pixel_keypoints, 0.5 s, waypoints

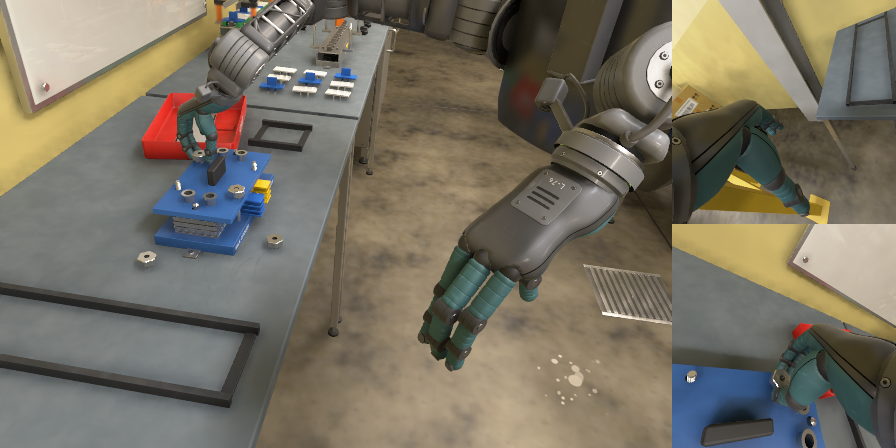R -257 -134 971, -4 84 55, -81 -35 48, 21, tips 15 28 124, 23 65 125, 6 63 124, -10 43 56. L 129 76 444, -5 83 56, 85 -26 46, 96, tips 15 12 123, 21 -106 124, 4 -106 125, -12 -107 122. Base. Camera 533, 5 -83 -56

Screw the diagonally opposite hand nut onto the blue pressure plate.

R357303498368403492361387507t500498500i500502500m500502500r500500500 L681453498 B500500500
